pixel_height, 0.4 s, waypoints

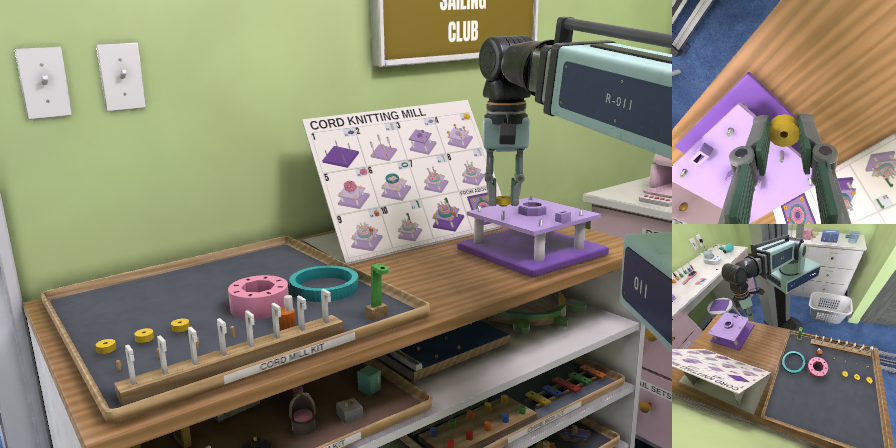R 272 277 1066, -1 100 0, -98 -1 17, 24. Base. Camera 421, -1 28 96, 100 5 0

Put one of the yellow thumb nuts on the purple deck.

R540194137500479499476 B500500500
